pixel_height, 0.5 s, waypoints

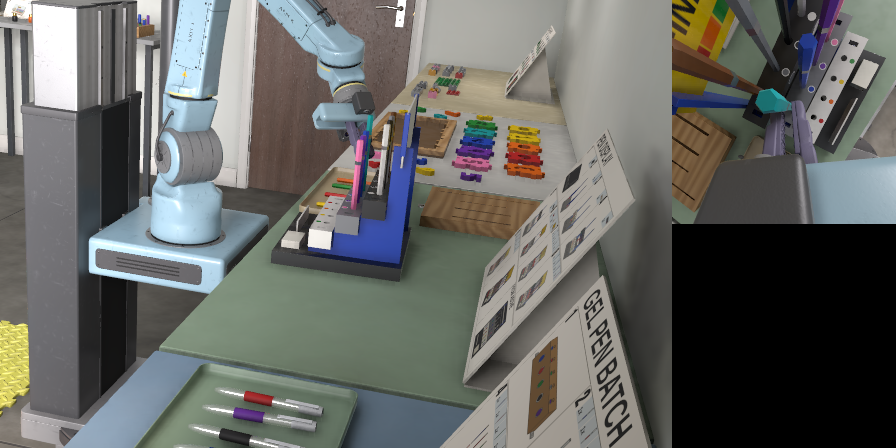R 83 331 1416, 30 73 -61, -90 0 -44, 8. Base. Camera 494, 3 31 95, 100 -9 0

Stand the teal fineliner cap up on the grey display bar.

R365156151500500500492 B500500500
